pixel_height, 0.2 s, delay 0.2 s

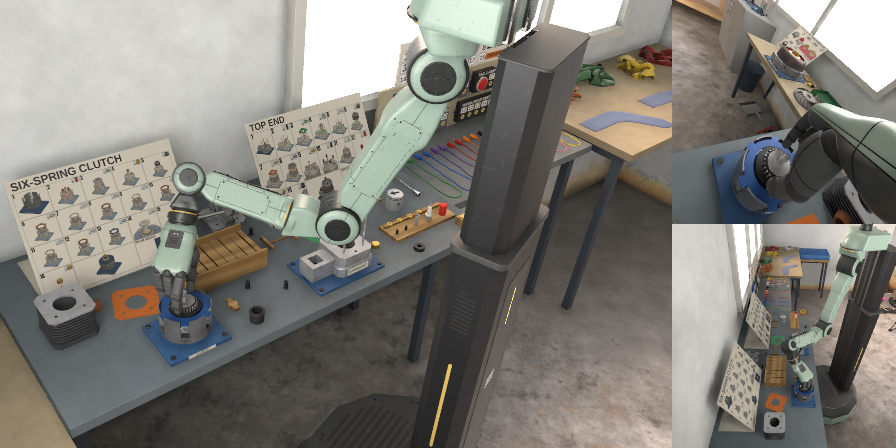R -259 1059 1185, 3 100 -4, -20 -4 -98, 37, tips 19 17 148, 20 93 150, 8 53 83, -14 49 75. Base. Camera 1178, 4 58 82, 100 -8 0

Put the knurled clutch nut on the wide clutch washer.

R183290137500500500498t500502500i500499500m500499506r500499505 B500500500
